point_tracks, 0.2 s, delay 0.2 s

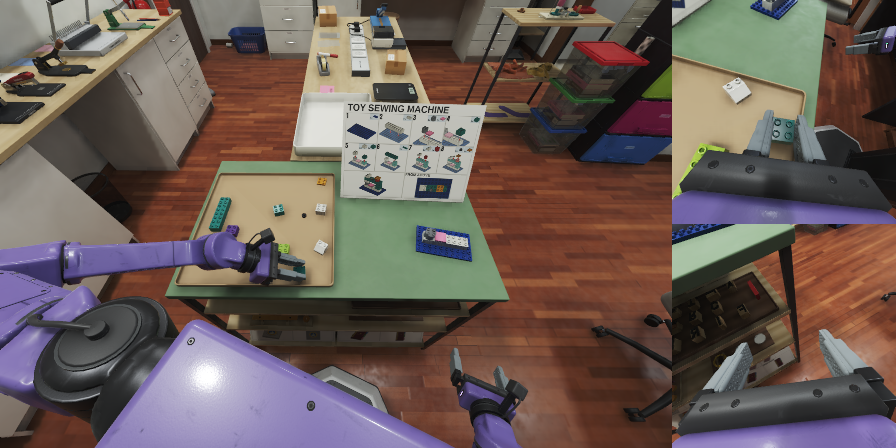R 351 351 628, 32 -27 91, 92 31 -23, 94. L -97 122 662, 78 30 54, 10 80 -59, 30. Base. Head 23 54. Camera 1433, 0 -59 -81
0: (486.0, 408.5, 0.519)
1: (451.7, 353.5, 0.641)
2: (499.6, 373.8, 0.614)
10: (254.5, 259.1, 0.597)
11: (298.2, 278.1, 0.647)
12: (298.0, 260.7, 0.677)
base: (0.000, 0.000, 0.000)
head: (0.401, 0.938)

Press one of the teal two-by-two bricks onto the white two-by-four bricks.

0: (486.1, 408.6, 0.519)
1: (451.8, 353.6, 0.641)
2: (499.6, 373.9, 0.614)
10: (280.2, 233.6, 0.578)
11: (322.6, 251.7, 0.634)
12: (322.4, 244.8, 0.646)
